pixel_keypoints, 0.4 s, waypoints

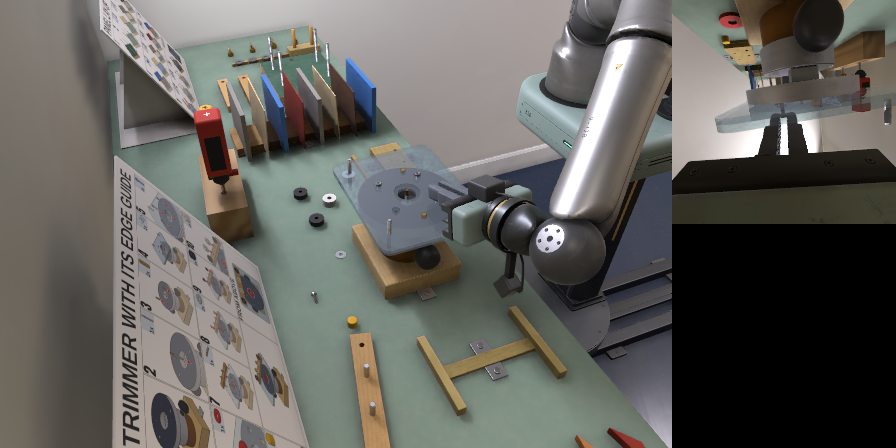R 152 -48 773, -46 -34 82, -88 31 -37, 8. Base. Camera 641, -5 -75 -66

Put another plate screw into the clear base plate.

R662494503609449501597455504 B500500500
